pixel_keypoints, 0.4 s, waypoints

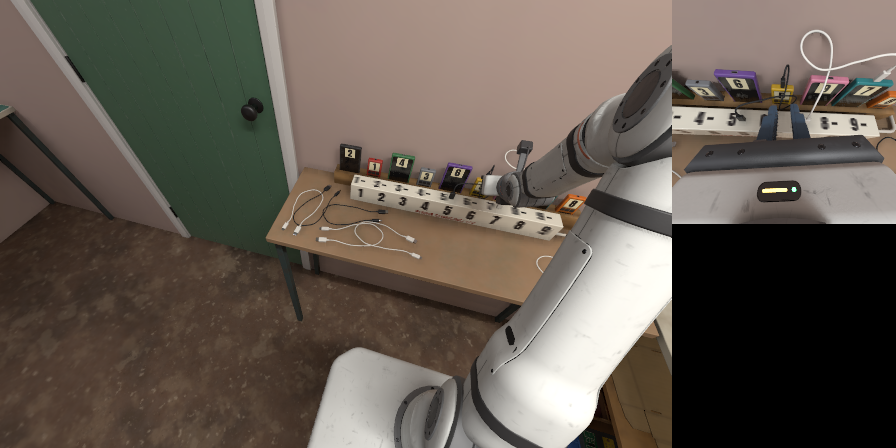R 435 -108 768, 23 -17 96, 97 8 -22, 18. Base. Camera 705, 0 -62 -78

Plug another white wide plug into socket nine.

R692459430663468445685462437 B500500500
